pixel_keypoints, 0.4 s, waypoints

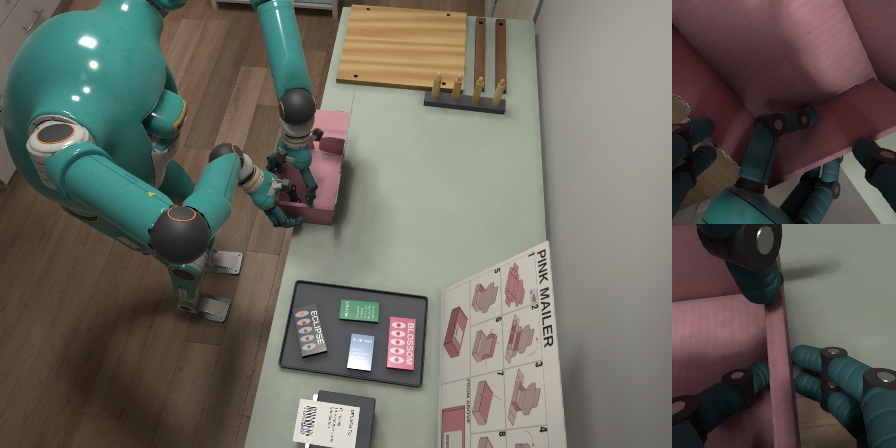R -94 -23 1258, 59 48 65, -20 87 -46, 13, tips 0 -17 144, 12 14 145, -12 14 145. L -102 -91 1222, -11 60 80, 70 62 -37, 100, tips 0 59 146, 12 -58 147, -12 -58 147. Base. Camera 1095, -3 -51 -86

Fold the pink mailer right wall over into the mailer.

R426448497461478497459490502t500520491i500483494m500482492 L461390496474466502437415496t500500501i500500500m500500500 B500500500
